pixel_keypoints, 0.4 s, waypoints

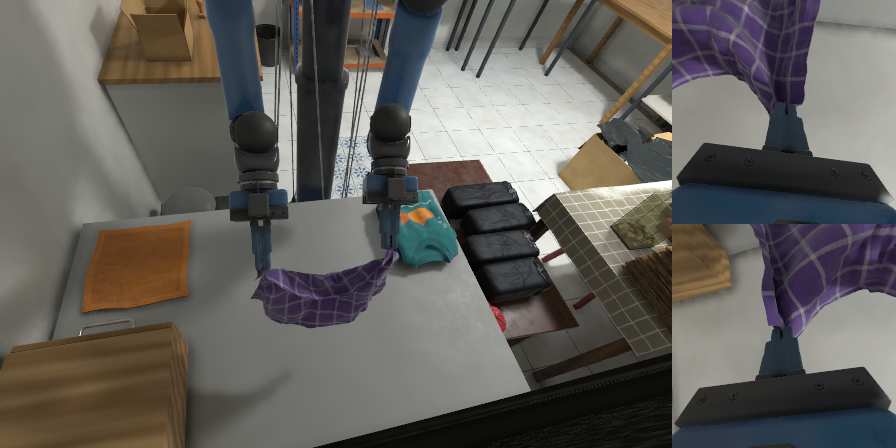R -125 66 574, 6 100 -2, 98 -6 16, 2. L 99 35 623, -1 100 -3, 99 2 11, 2. Base. Camera 900, 10 -58 -81

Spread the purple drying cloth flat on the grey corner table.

R424451501419555500435554502 L553431501559526502545526501 B500500500
